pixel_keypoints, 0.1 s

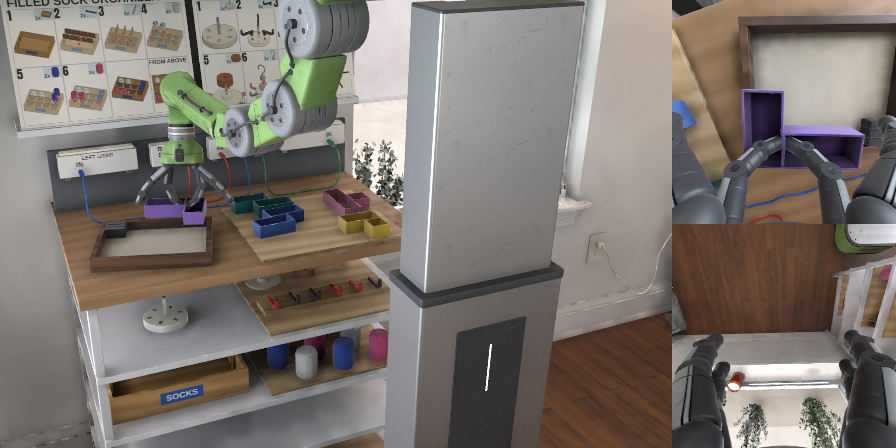R 536 -296 2058, -1 92 40, -91 15 -37, 126, tips 18 -74 147, 18 74 147, -18 74 147, -18 -74 147. L -346 -44 1757, 0 98 20, -100 2 -9, 126, tips 18 98 131, 18 -104 128, -18 -8 146, -18 7 146. Base. Camera 1591, 1 -92 -40

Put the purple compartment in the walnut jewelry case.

R703267500720330500675338500 L345394501315473500380470503t500500500i500500500m500518491r500482491 B500500500
